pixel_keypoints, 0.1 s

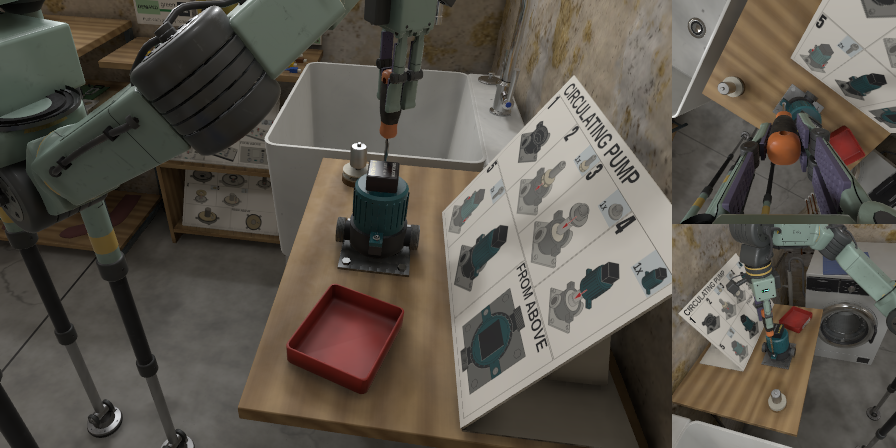R 82 -189 713, -3 80 60, 45 54 -71, 31. Base. Camera 511, 2 -80 -60

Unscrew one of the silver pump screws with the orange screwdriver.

R564169499555293497556310501
